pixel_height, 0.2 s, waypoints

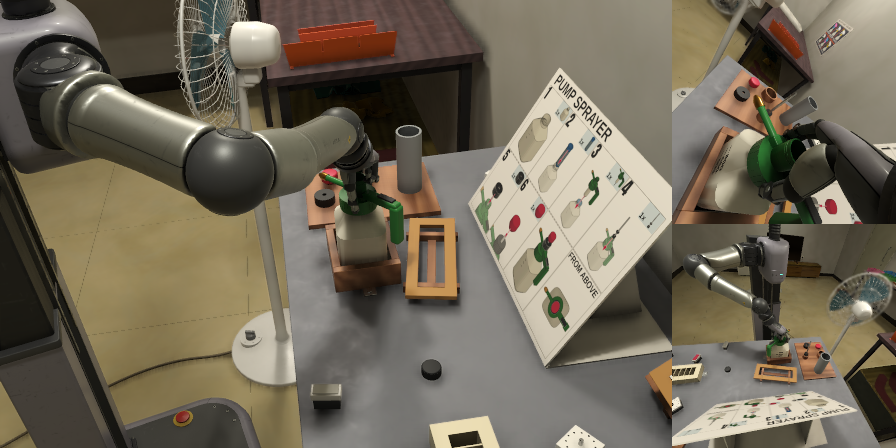R -13 647 966, 0 100 1, 33 -1 94, 56, tips 8 7 104, 21 75 106, 6 75 105, -8 36 47. Base. Camera 796, -5 59 81, 100 8 0

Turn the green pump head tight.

R359197145499519500485t511521498i498492500m499489499r500500500 B500500500
